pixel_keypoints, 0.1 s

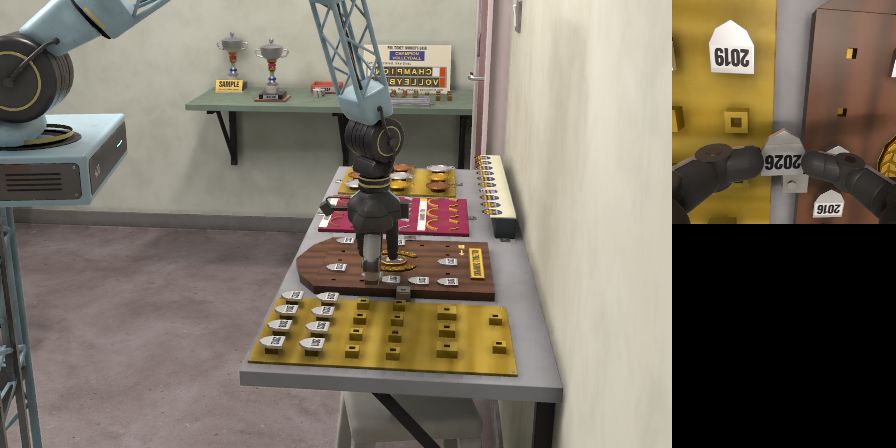R 74 98 1662, 1 93 37, 12 -37 92, 29, tips 0 -28 158, 30 111 169, 0 24 161, -30 106 171. Base. Camera 651, 0 -95 -30

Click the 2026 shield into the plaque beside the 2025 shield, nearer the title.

R547474527546563531547553522t500502499i500500500m500496498r500499500 B500500500
